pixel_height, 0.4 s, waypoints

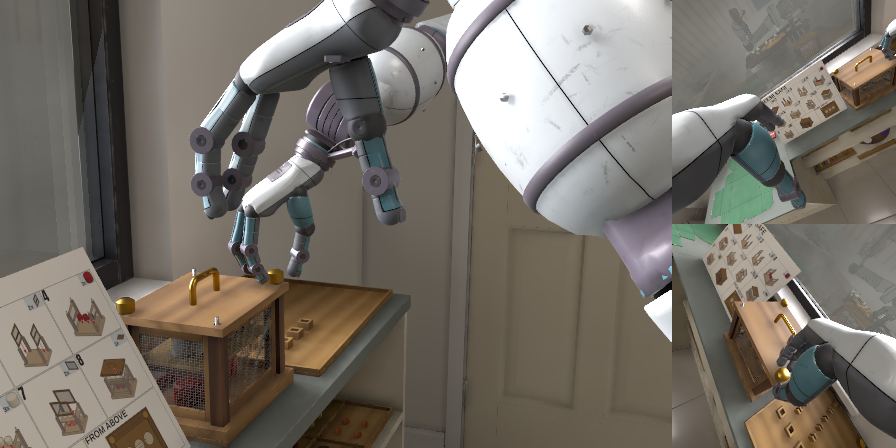R -89 351 1218, 3 100 2, -96 4 -29, 31, tips 21 32 153, 34 83 155, 9 84 154. L -26 133 664, 0 100 -1, 94 0 -33, 119, tips 21 14 152, 30 -130 154, 6 -130 154. Base. Camera 543, 0 23 97, 100 0 0

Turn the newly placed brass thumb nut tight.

R275266193499441499501t500500500i500501500m500500500 L303197410500500500500 B500500500
